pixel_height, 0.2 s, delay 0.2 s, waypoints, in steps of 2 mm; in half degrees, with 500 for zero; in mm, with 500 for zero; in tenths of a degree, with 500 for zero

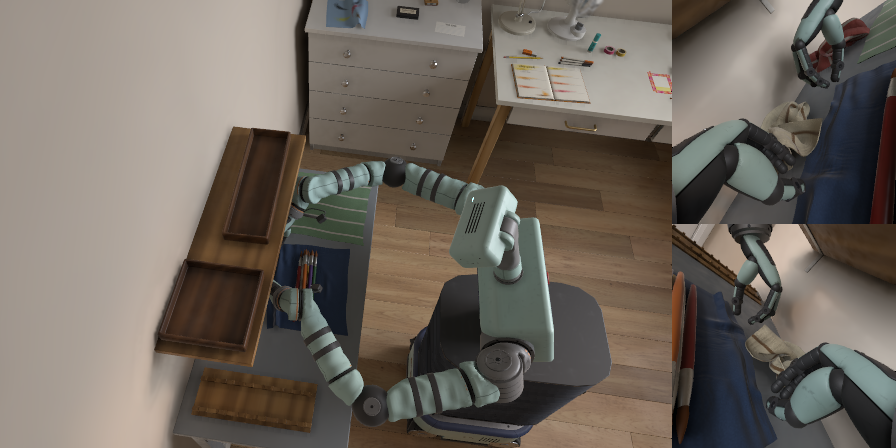R -130 1274 759, -18 95 -24, -71 -29 -64, 5, tips 13 31 103, 18 48 104, 3 50 104. L -138 1275 609, -15 98 16, 76 22 -61, 16, tips 13 -24 105, 18 -53 106, 4 -54 105. Base. Camera 2111, 3 83 55, 100 -4 0

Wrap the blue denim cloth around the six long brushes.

R276248417506529488508t500495502i500505501m500503501 L269298417495477491500t500500500i500500500m500500500 B500500500
